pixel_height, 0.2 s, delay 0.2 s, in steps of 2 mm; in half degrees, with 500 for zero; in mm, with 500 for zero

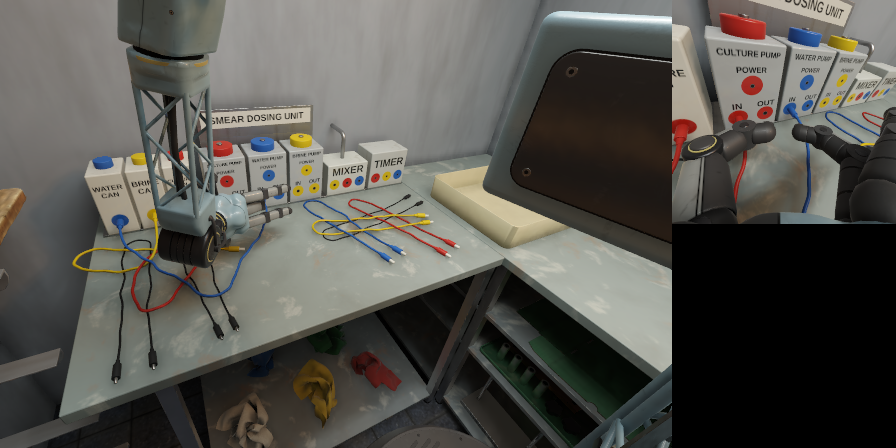R -222 430 713, 5 25 97, 99 -12 -2, 19, tips 0 -22 157, 30 125 157, 0 20 160, -30 122 159. Camera 1332, 4 56 83, 100 -7 0

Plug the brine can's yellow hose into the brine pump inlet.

R233205448482550503501t500499501m500500501r500503497
